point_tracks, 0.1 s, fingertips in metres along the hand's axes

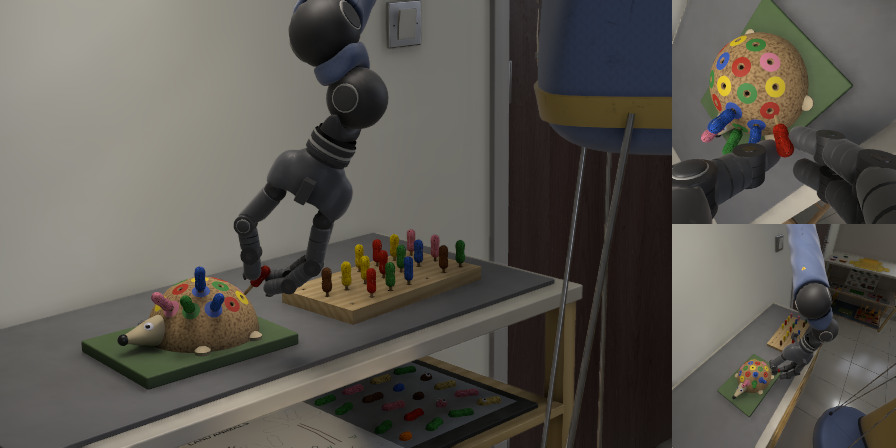R -94 62 1476, -46 83 32, 87 49 -2, 8, tips 0 -14 177, 15 13 178, -15 19 178. Base. Camera 1357, -3 -97 -25
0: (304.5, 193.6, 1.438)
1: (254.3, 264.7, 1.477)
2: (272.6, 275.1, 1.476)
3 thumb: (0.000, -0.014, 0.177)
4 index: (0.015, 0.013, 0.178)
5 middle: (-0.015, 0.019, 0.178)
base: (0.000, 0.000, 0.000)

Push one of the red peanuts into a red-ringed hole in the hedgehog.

0: (299.8, 201.7, 1.438)
1: (250.9, 272.7, 1.477)
2: (264.0, 280.4, 1.477)
3 thumb: (0.000, -0.004, 0.174)
4 index: (0.015, -0.001, 0.172)
base: (0.000, 0.000, 0.001)
